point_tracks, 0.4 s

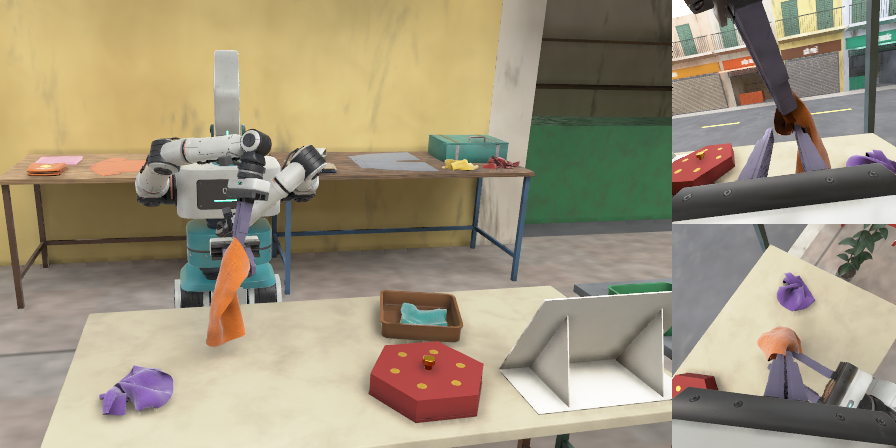R -244 53 1504, -17 98 -5, -63 -7 77, 2. L -232 112 1510, 29 34 -89, -96 6 -29, 38. Base. Camera 1606, 4 -95 -30
0: (245.2, 196.6, 1.510)
1: (238.8, 244.7, 1.495)
2: (234.3, 243.8, 1.512)
10: (235.1, 249.9, 1.618)
11: (230.0, 269.2, 1.502)
12: (253.5, 267.4, 1.519)
base: (0.000, 0.000, 0.000)

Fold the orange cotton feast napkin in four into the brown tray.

0: (245.2, 196.5, 1.510)
1: (238.6, 244.5, 1.496)
2: (234.5, 243.7, 1.511)
10: (235.2, 250.3, 1.614)
11: (230.1, 269.7, 1.499)
12: (253.7, 267.9, 1.515)
